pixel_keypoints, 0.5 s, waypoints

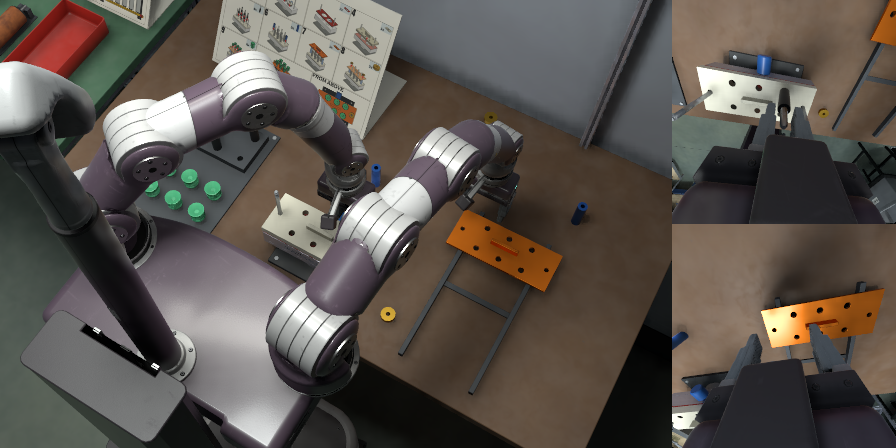R 294 -37 1667, 3 46 89, 86 44 -26, 70. L 21 -16 1580, 3 46 89, 86 45 -26, 25. Base. Camera 1573, -3 -46 -89

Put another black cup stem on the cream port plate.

R654424500 L509432492 B500500500
